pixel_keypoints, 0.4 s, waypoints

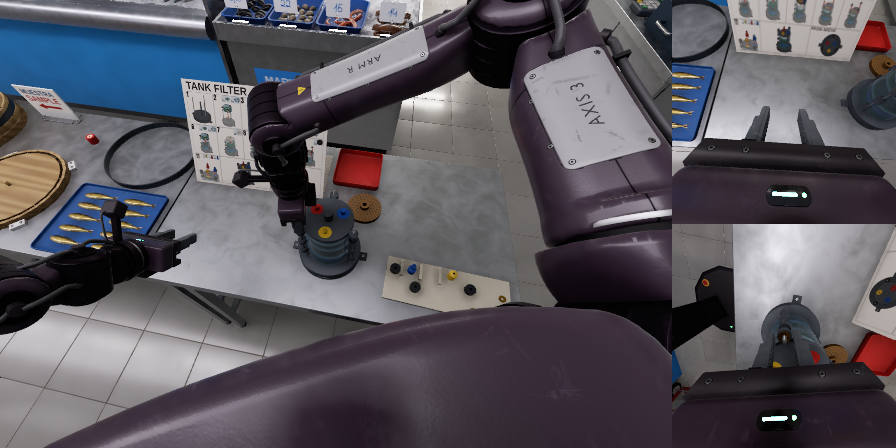R -84 -5 623, 0 52 85, -7 -85 52, 26. L -335 28 599, 14 -23 96, 98 16 -10, 40. Base. Head -17 58. Camera 713, 0 -52 -85

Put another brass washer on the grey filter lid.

R453425433462494443462469446 L298545500 B500500500
